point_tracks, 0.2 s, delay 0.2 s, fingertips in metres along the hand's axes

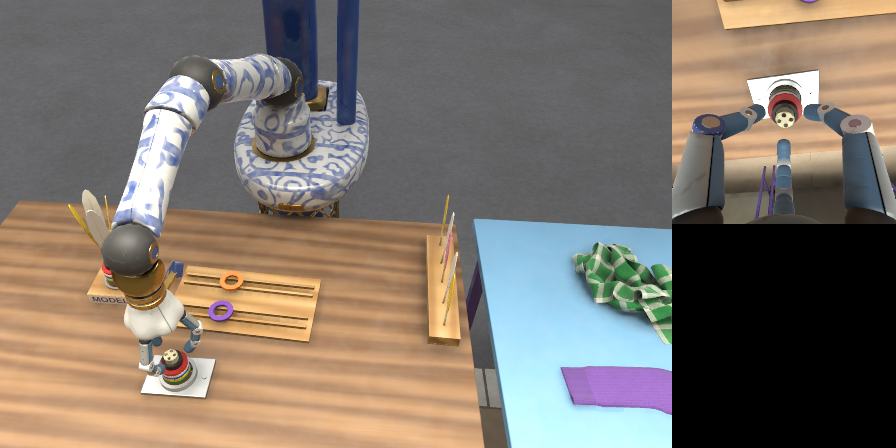R -292 220 917, -1 73 68, 74 46 -48, 50, tips 0 -33 147, 29 17 147, -28 16 147. Base. Camera 885, 1 -72 -69
0: (150.9, 306.9, 0.835)
1: (155.1, 338.3, 0.934)
2: (178.9, 361.6, 0.901)
3 thumb: (0.000, -0.033, 0.147)
4 index: (0.029, 0.017, 0.147)
5 middle: (-0.028, 0.016, 0.147)
base: (0.000, 0.000, 0.000)

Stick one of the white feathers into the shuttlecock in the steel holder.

0: (148.6, 301.4, 0.825)
1: (153.7, 334.3, 0.923)
2: (176.5, 356.5, 0.891)
3 thumb: (0.000, -0.031, 0.147)
4 index: (0.027, 0.016, 0.147)
5 middle: (-0.028, 0.016, 0.146)
